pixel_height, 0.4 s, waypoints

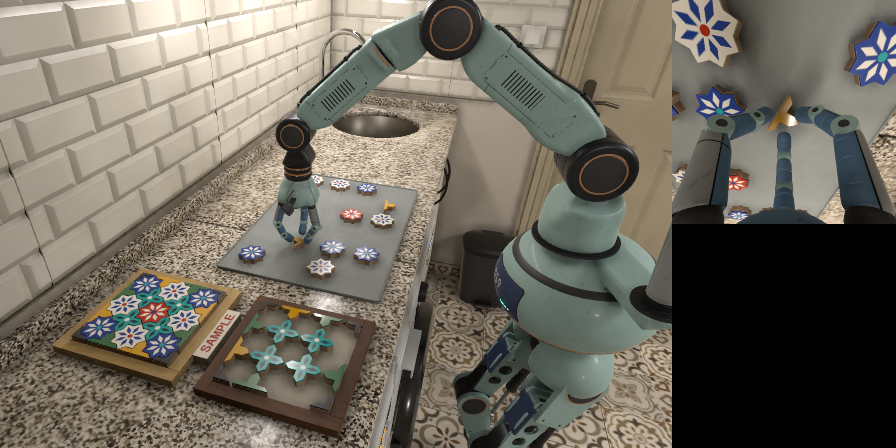R -70 561 892, 1 100 0, -76 1 64, 29, tips 0 -23 147, 20 11 146, -20 12 146. Base. Camera 596, 1 51 86, 100 -3 0

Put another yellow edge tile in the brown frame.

R299238024t500500500i500500500m500500500 B500500500
